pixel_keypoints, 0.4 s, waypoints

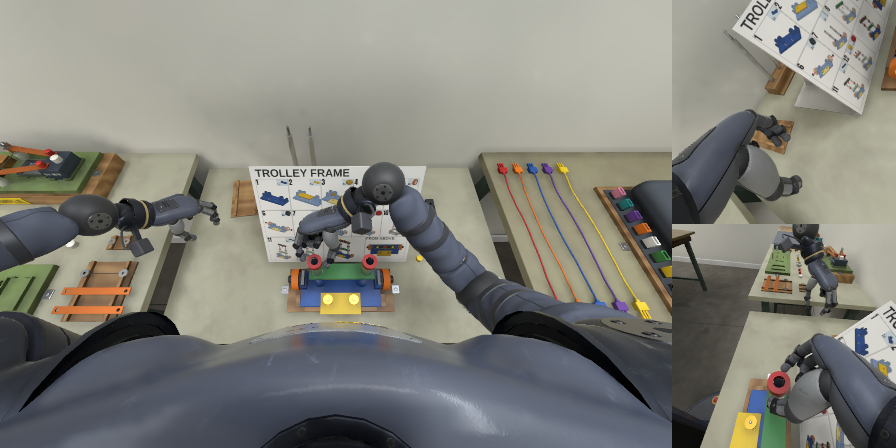R -48 77 503, -13 83 54, -97 -23 13, 24, tips 15 19 125, 15 72 125, 7 44 66, -10 42 59, -22 40 53. L -350 11 609, 0 45 89, -65 68 -35, 50, tips 15 -14 125, 24 -79 125, 7 -80 125, -10 -40 66, -22 -39 60. Base. Head 0 63. Camera 691, 0 -45 -89

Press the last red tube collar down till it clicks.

R482479495489555495467546497t500500500i500501500m499499508r500499504l500499506 L339469500355521498379489502t500500500i500499500m500500500r500500500l500500500 B500500500
